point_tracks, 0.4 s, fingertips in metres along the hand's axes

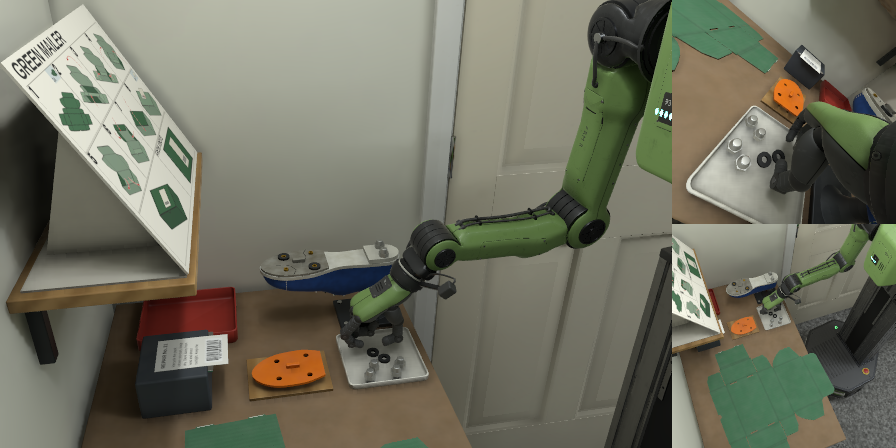R 65 221 1076, -1 87 49, -98 8 -16, 19, tips 17 23 107, 17 71 107, 6 43 74, -10 40 66. Base. Camera 1494, 0 -89 -46
0: (373.9, 291.2, 1.017)
1: (381.9, 344.4, 1.079)
2: (360.8, 346.8, 1.073)
3 thumb: (0.017, 0.023, 0.107)
4 index: (0.017, 0.071, 0.107)
5 middle: (0.006, 0.043, 0.074)
6 ring: (-0.010, 0.040, 0.066)
base: (0.000, 0.000, 0.000)

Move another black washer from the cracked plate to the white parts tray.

0: (372.0, 263.4, 0.992)
1: (380.3, 319.2, 1.055)
2: (358.6, 321.4, 1.049)
